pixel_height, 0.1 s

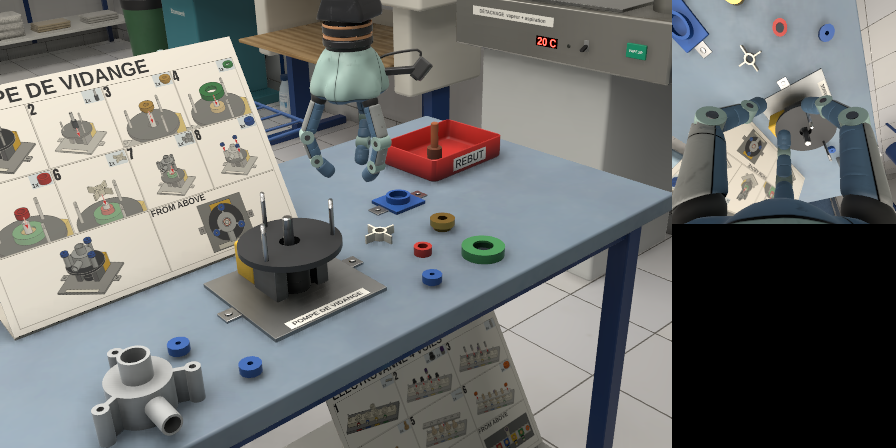R 1 368 920, -1 100 -1, -37 -1 -93, 46, tips 0 -31 146, 27 16 147, -27 15 147. Base. Camera 514, -2 44 90, 100 5 0

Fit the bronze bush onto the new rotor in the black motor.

R390153142501500499499t500500500i500500500m500500500 B500500500
